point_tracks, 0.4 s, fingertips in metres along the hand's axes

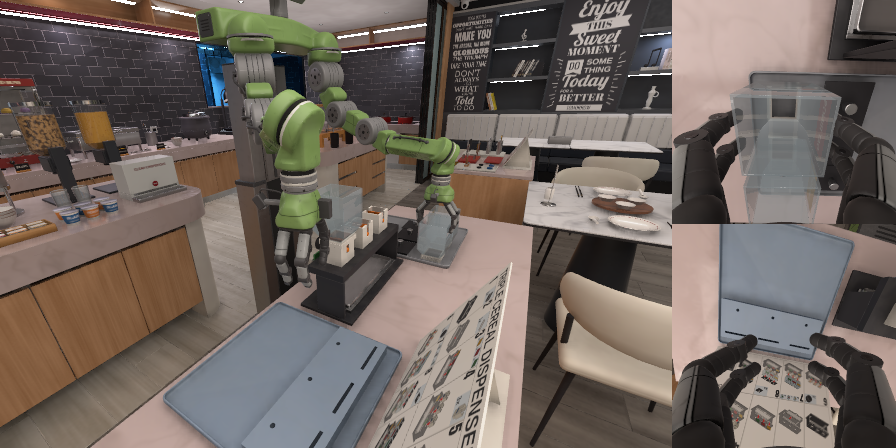R -55 80 554, 3 92 39, 31 -38 87, 58, tips 19 -37 146, 18 37 147, -18 37 146, -18 -37 147. L 351 3 1058, 4 92 40, -85 -18 50, 89, tips 18 53 147, 18 -52 147, -18 -52 147, -18 53 146. Base. Camera 559, -3 -92 -39
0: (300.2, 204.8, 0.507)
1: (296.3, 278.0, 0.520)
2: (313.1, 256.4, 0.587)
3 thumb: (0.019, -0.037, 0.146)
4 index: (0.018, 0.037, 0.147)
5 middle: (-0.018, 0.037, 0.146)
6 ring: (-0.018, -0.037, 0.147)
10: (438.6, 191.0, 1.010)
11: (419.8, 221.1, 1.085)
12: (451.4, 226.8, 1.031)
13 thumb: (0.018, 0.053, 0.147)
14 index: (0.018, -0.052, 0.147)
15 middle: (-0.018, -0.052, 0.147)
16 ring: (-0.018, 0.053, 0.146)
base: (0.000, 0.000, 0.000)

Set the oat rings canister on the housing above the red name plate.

0: (300.3, 204.7, 0.507)
1: (296.3, 277.9, 0.520)
2: (313.1, 256.4, 0.588)
4 index: (0.018, 0.038, 0.146)
10: (438.9, 175.7, 0.981)
11: (421.6, 208.0, 1.052)
12: (449.8, 212.5, 1.005)
13 thumb: (0.018, 0.039, 0.147)
14 index: (0.018, -0.024, 0.145)
15 middle: (-0.018, -0.023, 0.145)
16 ring: (-0.018, 0.021, 0.144)
